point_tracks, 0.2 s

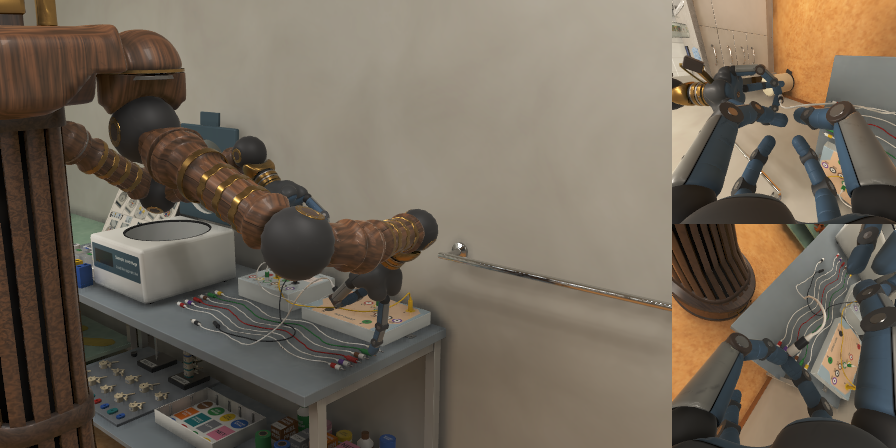R 16 174 1595, -51 58 64, 69 -18 70, 0, tips 0 -7 163, 122 0 174, 0 8 163, -121 0 174. L -60 58 1647, 52 80 -28, -85 53 -6, 46, tips 0 33 179, 32 0 179, 0 -33 179, -32 0 179. Base. Camera 755, -1 -97 -24
0: (371.7, 273.0, 1.518)
1: (339.3, 303.2, 1.588)
2: (345.5, 300.9, 1.602)
3: (0.000, -0.007, 0.163)
4: (0.122, 0.000, 0.174)
5: (0.000, 0.008, 0.163)
6: (-0.121, 0.000, 0.174)
10: (282.5, 206.3, 1.681)
11: (296.6, 255.9, 1.645)
12: (321.1, 240.7, 1.649)
13: (0.000, 0.033, 0.179)
14: (0.032, 0.000, 0.179)
15: (0.000, -0.033, 0.179)
16: (-0.032, 0.000, 0.179)
base: (0.000, 0.000, 0.000)

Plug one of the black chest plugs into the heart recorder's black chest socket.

0: (371.7, 272.9, 1.518)
1: (339.3, 303.1, 1.588)
2: (345.5, 300.8, 1.602)
3: (0.000, 0.008, 0.149)
4: (0.120, 0.000, 0.175)
5: (0.000, -0.016, 0.140)
6: (-0.120, 0.000, 0.175)
10: (291.5, 220.3, 1.664)
11: (306.2, 270.5, 1.626)
12: (330.7, 254.8, 1.629)
14: (0.033, 0.000, 0.178)
16: (-0.032, 0.000, 0.178)
